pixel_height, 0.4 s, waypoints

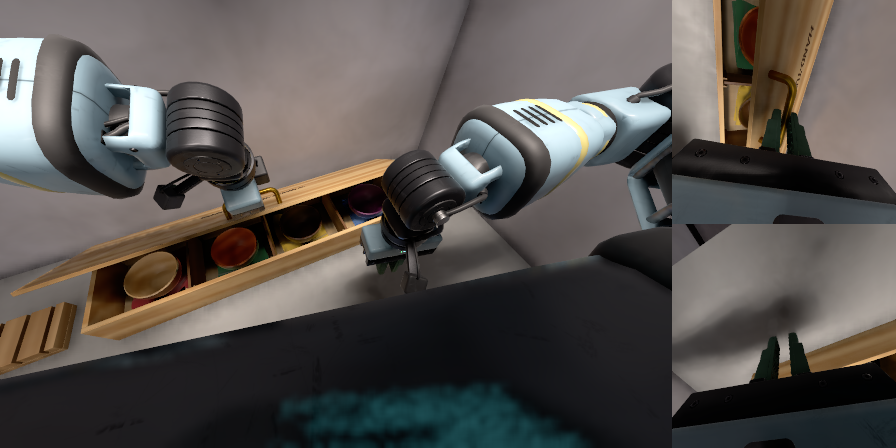R 98 400 177, 0 100 -1, -98 0 -20, 15. L -166 326 290, -16 90 40, -36 -43 83, 10. Base. Head -12 55. Camera 550, 0 82 57, 100 0 0

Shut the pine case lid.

R386265150 L256218189502500502490 B500500500
